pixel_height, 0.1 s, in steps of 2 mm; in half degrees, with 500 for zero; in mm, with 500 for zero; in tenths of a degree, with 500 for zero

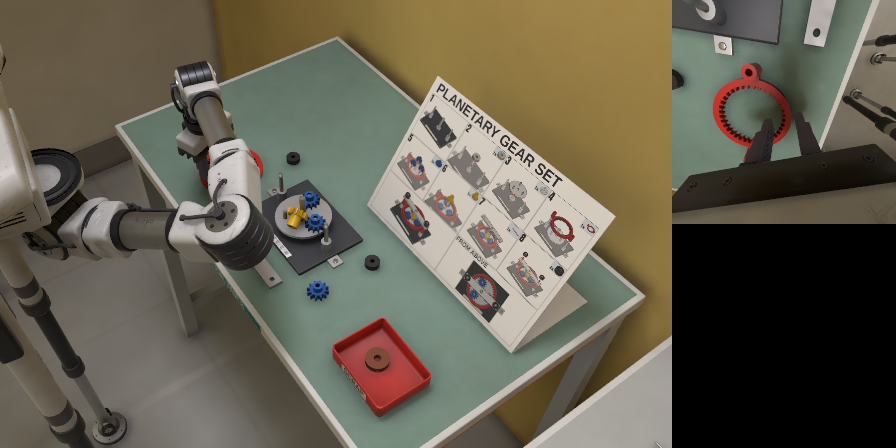R -248 1009 1021, -1 100 4, -56 3 -83, 30. Base. Camera 1932, 0 76 65, 100 0 0

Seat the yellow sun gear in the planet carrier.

R212162474508511503500
